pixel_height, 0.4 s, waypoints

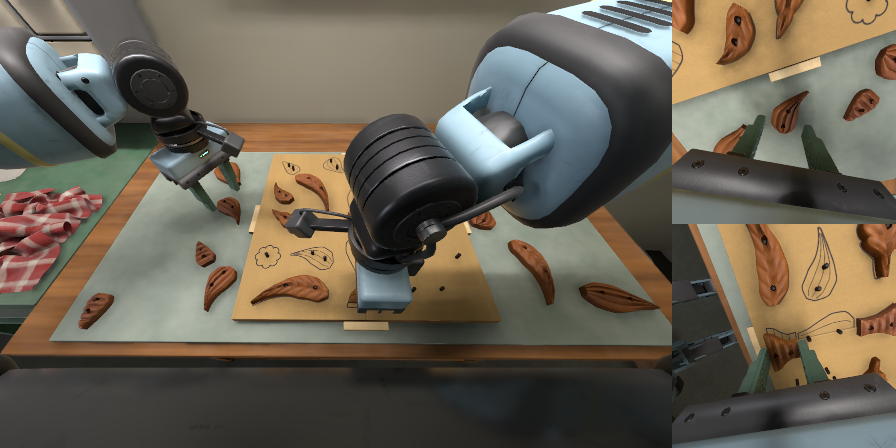R 46 321 113, 0 100 0, 1 0 100, 39. L -227 332 304, 0 100 0, -51 0 -86, 52. Base. Head 0 55. Camera 385, 0 82 57, 100 0 0

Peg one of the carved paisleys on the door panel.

R366286059500501500491 L223198039500500500500 B500500500
